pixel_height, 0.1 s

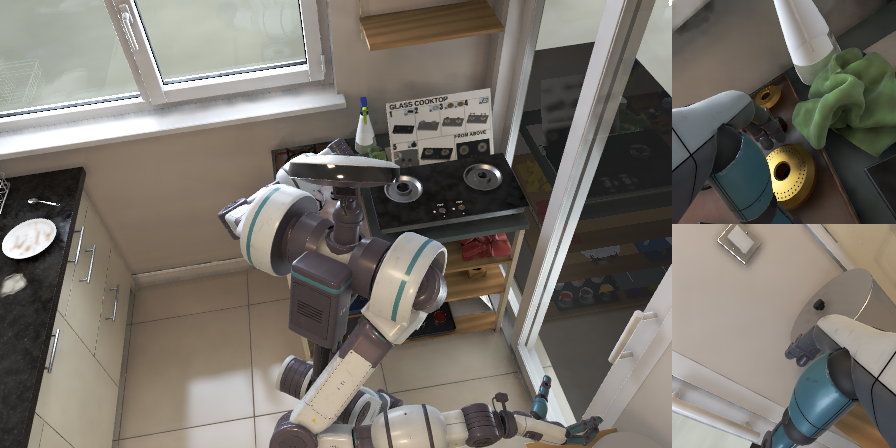R 477 1410 628, 71 17 68, 67 12 -73, 119, tips 21 -14 152, 30 130 154, 6 130 155. L -95 1628 1722, 0 100 -1, 19 -1 -98, 115, tips 22 21 148, 30 -115 155, 6 -115 154. Base. Camera 1660, -6 74 67, 100 8 0

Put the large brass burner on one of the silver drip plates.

R569401250t500500500i500500500m500500500 L342175025500500500501t500501500i500500500m500500500 B500500500
